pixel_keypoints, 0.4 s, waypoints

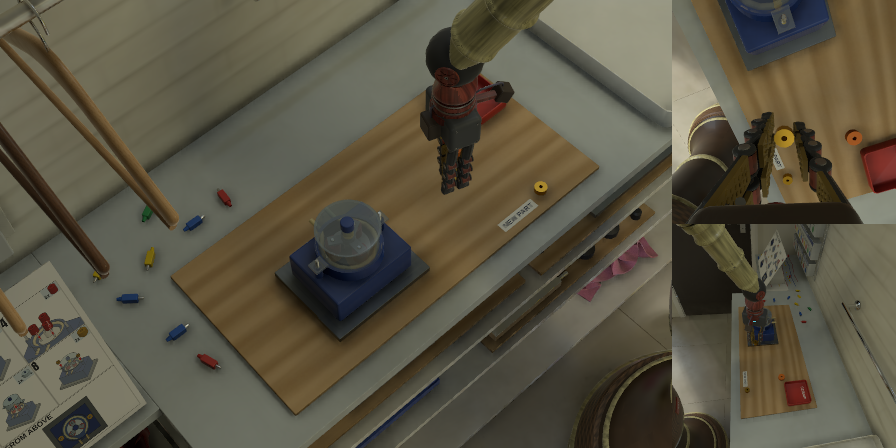R 183 -81 1695, 7 54 84, -38 -76 52, 21. Camera 1563, -7 -54 -84

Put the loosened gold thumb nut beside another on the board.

R686330548684408547676387543
